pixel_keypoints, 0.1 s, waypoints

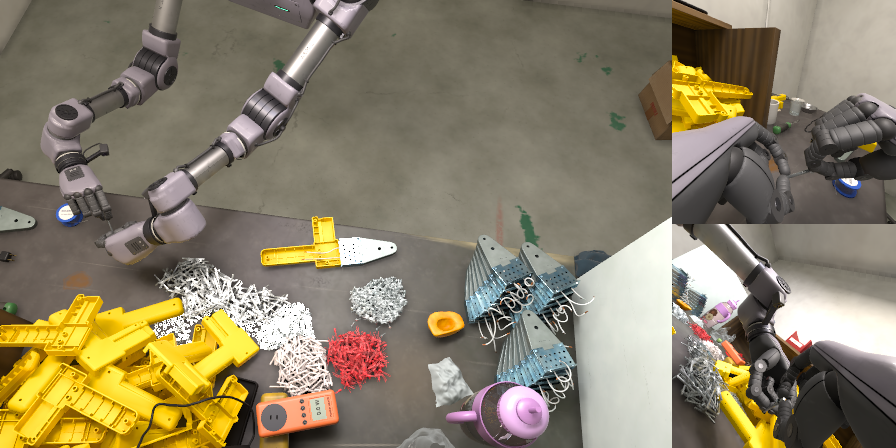R -521 -6 1083, 26 92 30, 51 13 -85, 0, tips 15 37 108, 21 53 110, 5 44 66, -12 41 59, -27 39 53. L -512 24 1099, -61 -12 78, 66 -62 43, 0, tips 15 -39 108, 21 -51 110, 5 -45 64, -12 -42 58, -28 -40 52. Base. Camera 1132, 3 -42 -91

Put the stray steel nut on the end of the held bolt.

R251421500269496497275495504t501503499i500498498m500500501r500500500l500500500 L292526500t500497499i500504498m500500500r500500501l500500500 B500500500
